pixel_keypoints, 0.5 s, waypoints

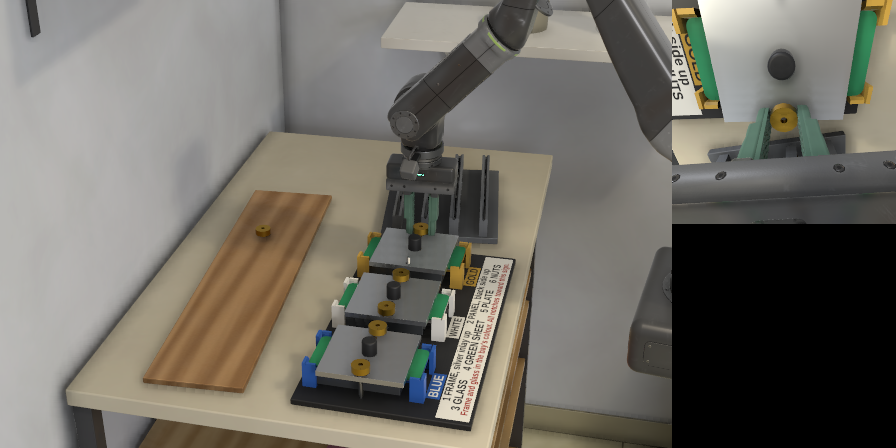R 143 3 1875, 2 88 47, -98 -8 20, 26. Base. Camera 948, -2 -88 -47

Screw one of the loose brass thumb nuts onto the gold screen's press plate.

R584405500586506498581498502 B500500500
